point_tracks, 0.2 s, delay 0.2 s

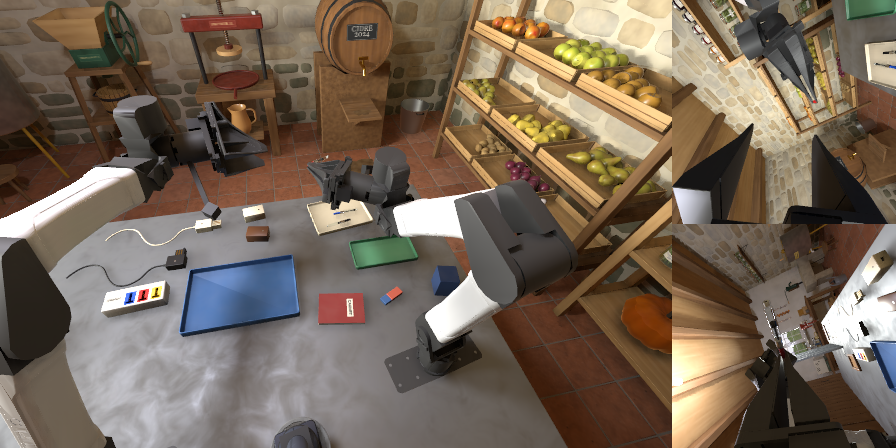R -54 -130 682, -95 -25 17, -11 80 58, 5. L -151 -132 596, 90 -28 32, -29 14 95, 75. Camera 646, 0 -69 -72
0: (362.8, 177.2, 0.662)
1: (311.7, 160.2, 0.674)
2: (311.0, 170.2, 0.689)
10: (194.8, 169.4, 0.558)
11: (257.7, 164.0, 0.641)
12: (260.3, 146.9, 0.552)

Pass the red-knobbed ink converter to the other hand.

0: (359.9, 168.4, 0.641)
1: (304.4, 154.1, 0.627)
2: (304.4, 159.6, 0.647)
10: (218.9, 159.7, 0.574)
11: (280.0, 155.2, 0.648)
12: (282.0, 139.0, 0.555)
